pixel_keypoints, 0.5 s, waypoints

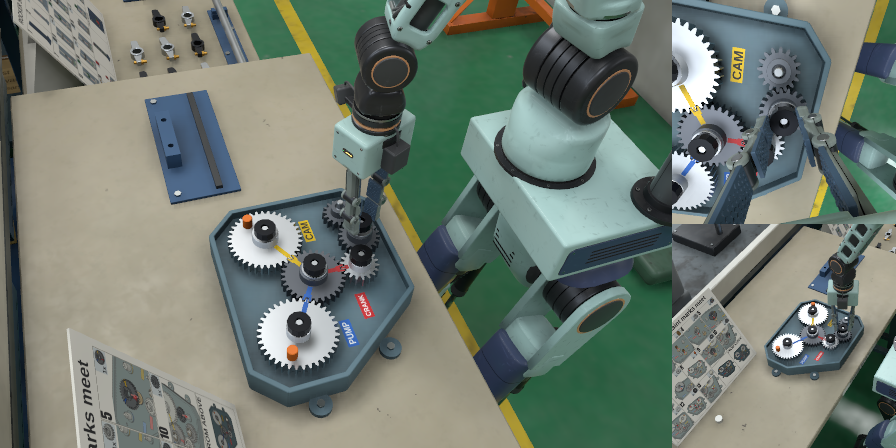R 39 -16 980, -7 65 76, 71 -50 49, 31. Base. Camera 828, 7 -65 -75

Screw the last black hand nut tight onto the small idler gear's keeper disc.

R534395500516493503534473497
